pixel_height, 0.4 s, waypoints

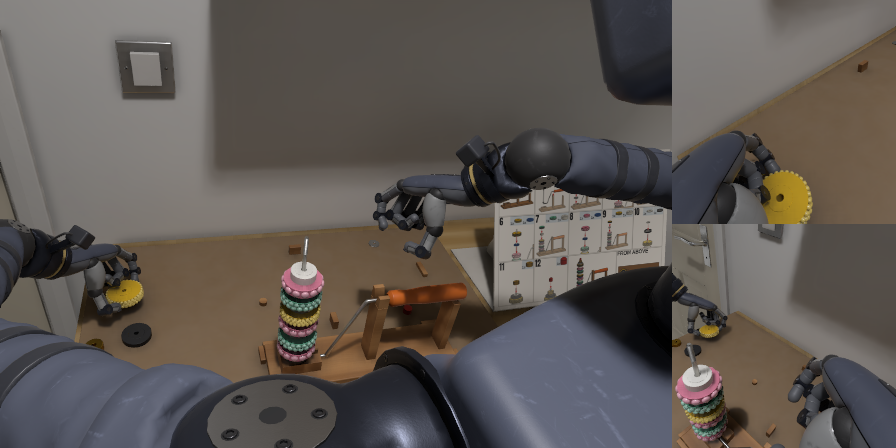R 129 425 562, -37 89 -25, -56 0 83, 26, tips 16 18 106, 16 76 108, 6 43 74, -10 40 66, -21 39 60. L -286 635 623, 45 89 -6, -13 0 -99, 34, tips 15 -12 112, 15 -80 112, 6 -43 72, -10 -40 64, -22 -39 58. Base. Camera 670, 7 58 81, 99 -11 0

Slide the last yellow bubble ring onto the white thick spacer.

R391241245500500500499t500500500i500499500m500500500r500500500l500501499 L143274105500501500485t501484497i502515496m500500496r500500496l501499496 B500500500
